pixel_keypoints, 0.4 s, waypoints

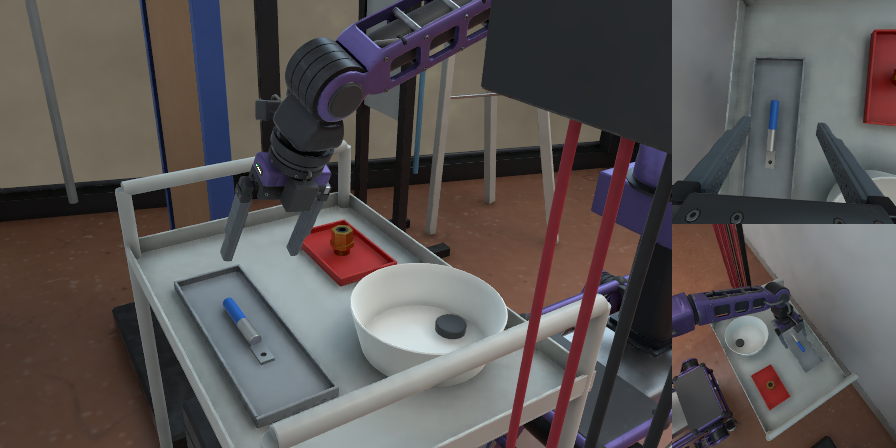R -92 29 759, -34 72 61, 85 -5 53, 80. Camera 1273, 1 -88 -47

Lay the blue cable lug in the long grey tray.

R456410498390526497465518499
